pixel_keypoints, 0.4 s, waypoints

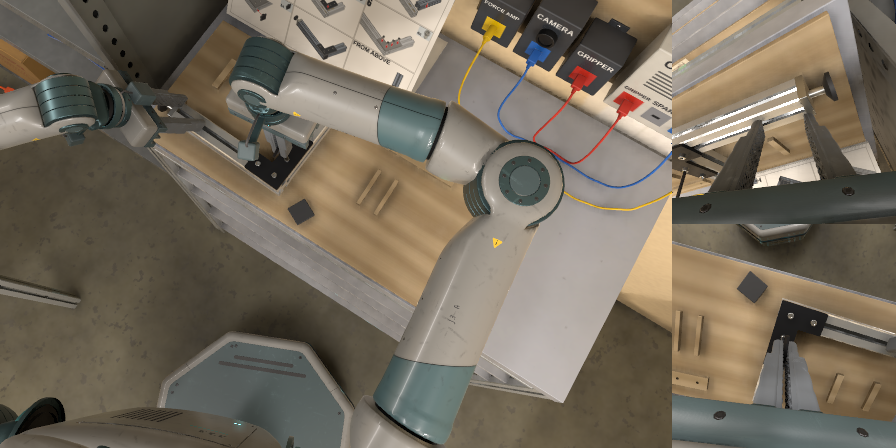R -92 -131 945, -1 22 97, -89 -44 9, 4. L -275 -207 1029, 44 -13 89, -60 -78 18, 50. Base. Camera 1867, 1 -24 -97

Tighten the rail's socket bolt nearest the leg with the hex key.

R437339502448389501441376502 L305329504342312504365357503 B500500500
